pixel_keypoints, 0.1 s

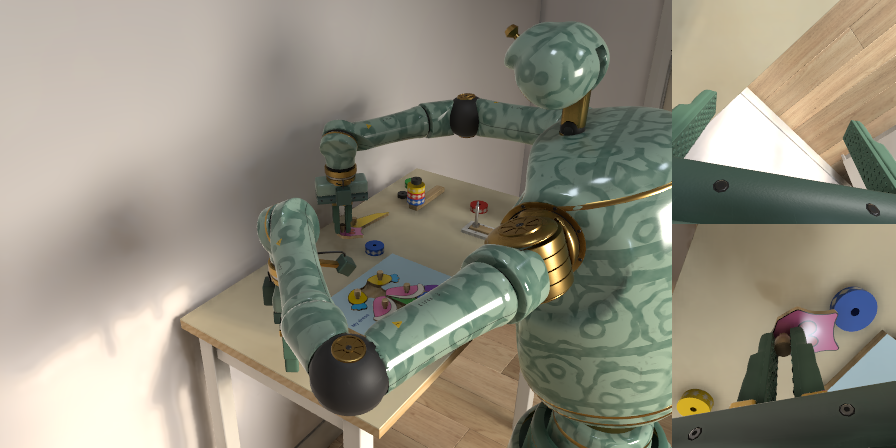R 15 6 1535, 3 87 49, 99 -9 10, 13. L -64 187 1101, 3 87 48, -6 48 -87, 110. Base. Camera 826, -3 -87 -49

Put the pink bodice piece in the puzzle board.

R509437482505512481516508485 L455578500 B500500500
